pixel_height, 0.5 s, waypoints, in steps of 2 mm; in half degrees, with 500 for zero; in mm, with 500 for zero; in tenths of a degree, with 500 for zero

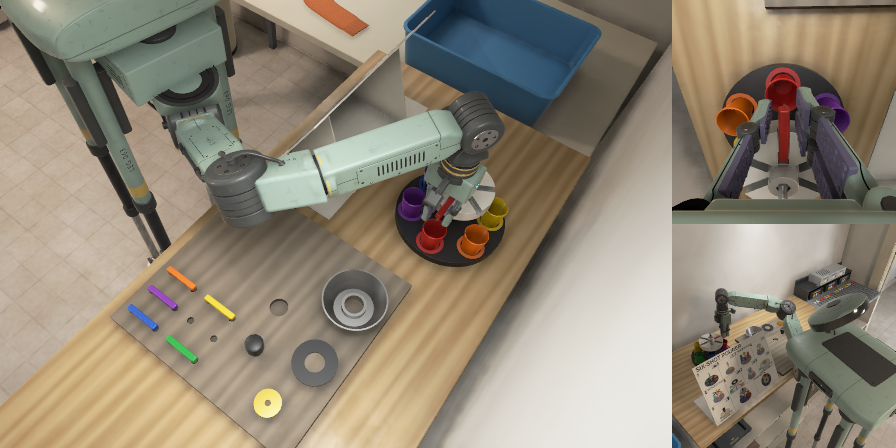R 227 812 532, -1 100 0, -80 0 61, 24. Base. Camera 1826, 3 85 53, 100 -4 0

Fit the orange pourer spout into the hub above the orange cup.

R425201530500483500506 B500500500
